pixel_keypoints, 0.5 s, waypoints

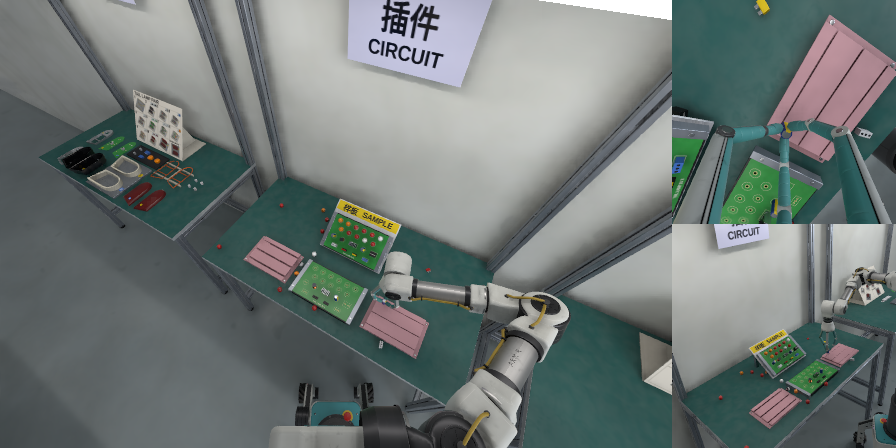R 195 303 1089, 0 59 81, -50 70 -51, 10, tips 0 -8 197, 11 6 199, -12 8 199. Base. Camera 1882, 0 -58 -81

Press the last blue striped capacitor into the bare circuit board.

R522573495523585503515605484t500529487i458479476m542476475 B500500500
